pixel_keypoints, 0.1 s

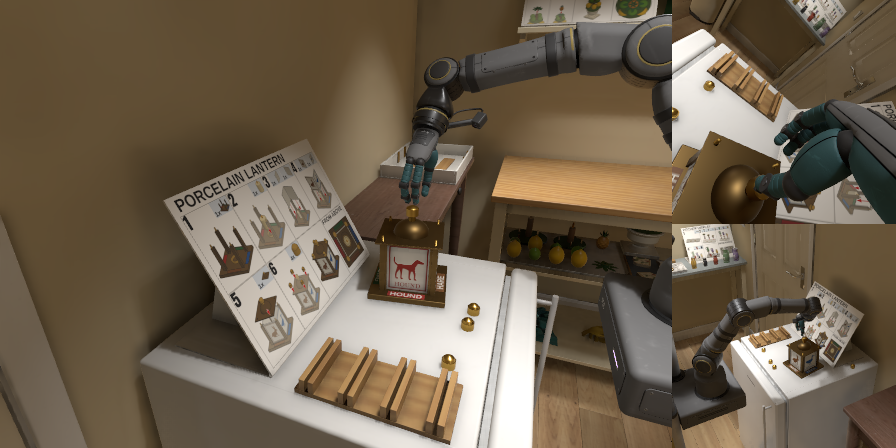R 151 -54 761, 1 92 39, -59 32 -74, 35, tips 13 16 105, 18 63 105, 3 63 106. Base. Camera 459, -3 -92 -40

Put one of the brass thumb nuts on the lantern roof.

R595355458600453459579465462t500497500i499501500m501502499 B500500500
